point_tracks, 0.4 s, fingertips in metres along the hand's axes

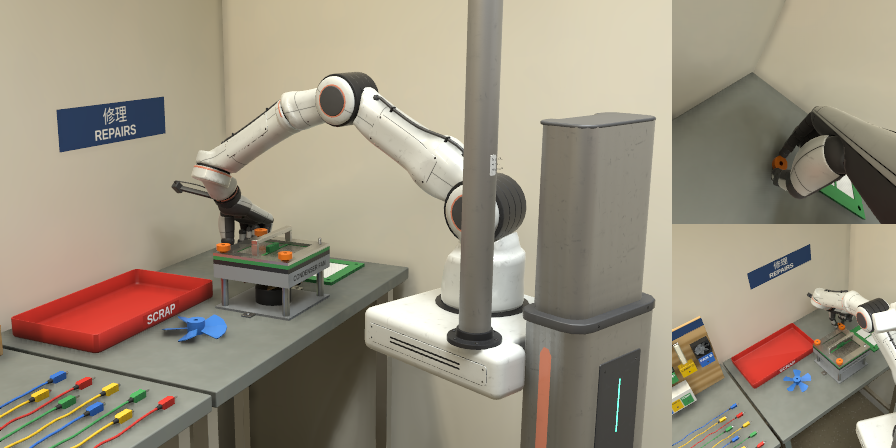R -235 97 2155, 0 97 23, 45 -20 87, 10, tips 21 45 176, 22 88 178, 9 64 89, -15 61 79, -31 59 72. Base. Camera 605, 0 -97 -23
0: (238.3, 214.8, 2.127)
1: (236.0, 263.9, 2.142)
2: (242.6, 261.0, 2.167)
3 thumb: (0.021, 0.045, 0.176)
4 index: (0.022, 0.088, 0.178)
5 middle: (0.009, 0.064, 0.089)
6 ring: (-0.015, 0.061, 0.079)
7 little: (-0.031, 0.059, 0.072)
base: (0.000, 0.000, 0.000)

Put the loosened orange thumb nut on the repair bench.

0: (238.5, 214.5, 2.126)
1: (236.0, 263.7, 2.140)
2: (243.2, 260.5, 2.168)
3 thumb: (0.021, 0.043, 0.177)
4 index: (0.022, 0.091, 0.178)
7 little: (-0.030, 0.059, 0.073)
